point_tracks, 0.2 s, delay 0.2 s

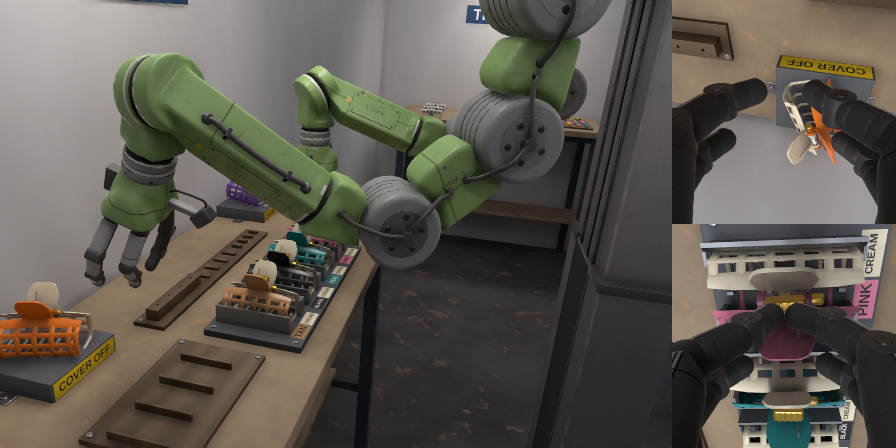R -50 -20 1138, -5 93 36, 96 14 -23, 0, tips 18 -7 147, 18 9 147, -18 29 147, -18 -29 147. L -270 53 719, -34 76 55, -26 49 -83, 20, tips 19 18 147, 18 -18 147, -18 -40 147, -18 41 147. Base. Camera 1333, 4 -94 -35
0: (313.3, 157.0, 1.095)
1: (306.5, 212.5, 1.140)
2: (315.6, 213.9, 1.135)
3: (0.018, -0.007, 0.147)
4: (0.018, 0.009, 0.147)
5: (-0.018, 0.029, 0.147)
6: (-0.018, -0.029, 0.147)
10: (143.2, 190.5, 0.653)
11: (121.2, 271.7, 0.702)
12: (138.8, 254.9, 0.736)
13: (0.019, 0.018, 0.147)
14: (0.018, -0.018, 0.147)
15: (-0.018, -0.040, 0.147)
16: (-0.018, 0.041, 0.147)
base: (0.000, 0.000, 0.000)

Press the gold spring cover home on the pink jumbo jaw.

0: (313.9, 158.2, 1.098)
1: (307.3, 213.7, 1.142)
2: (316.6, 215.0, 1.138)
3: (0.018, -0.008, 0.146)
10: (142.0, 190.4, 0.654)
11: (120.4, 271.6, 0.703)
12: (137.9, 254.9, 0.737)
15: (-0.018, -0.041, 0.147)
